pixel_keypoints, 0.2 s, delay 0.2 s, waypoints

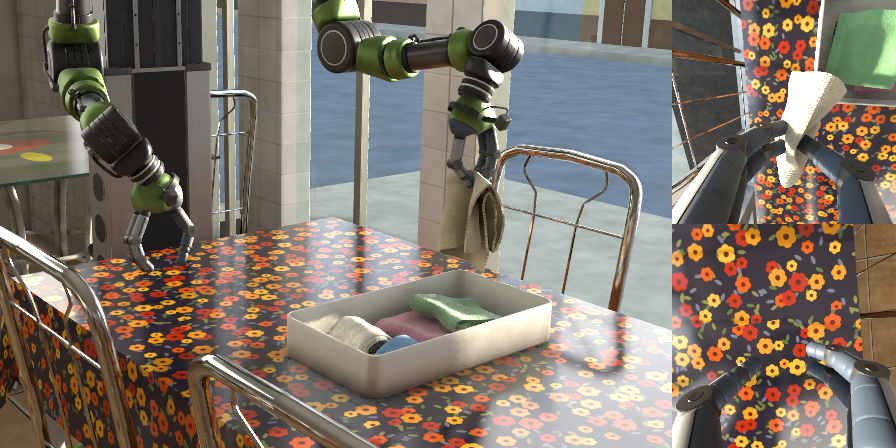R -299 63 1708, 8 99 12, -82 13 -55, 48, tips 0 -33 145, 12 32 146, -12 32 147. L 254 -84 1774, 13 92 36, -81 31 -49, 3, tips 0 17 144, 12 -3 146, -12 -2 146. Base. Camera 1391, 2 -96 -26

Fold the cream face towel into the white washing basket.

R320451500344548499311557501t500499500i500500500 L673338489676436490682432488t500475487i500519489m500519489 B500500500
